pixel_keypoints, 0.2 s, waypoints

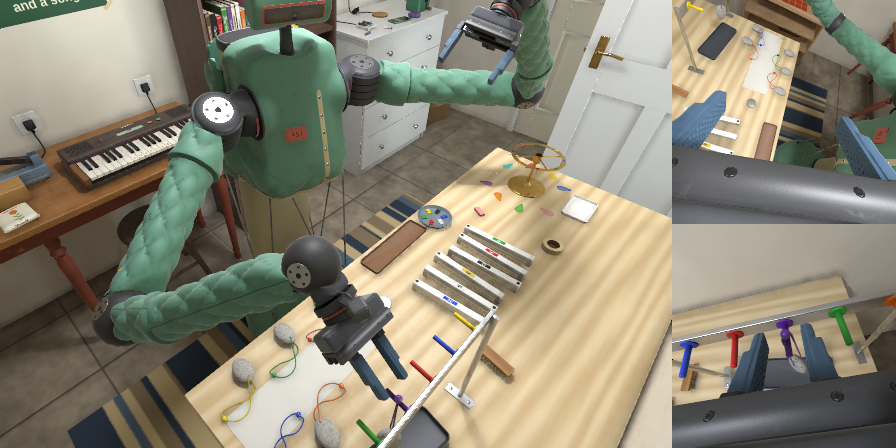R 80 234 602, 56 83 2, -70 48 -53, 34. L 284 -340 876, -57 82 2, -76 -54 37, 110. Camera 1718, 0 -74 -68

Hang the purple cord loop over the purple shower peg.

R493596490550677493525717488 L661195500604247500656282500
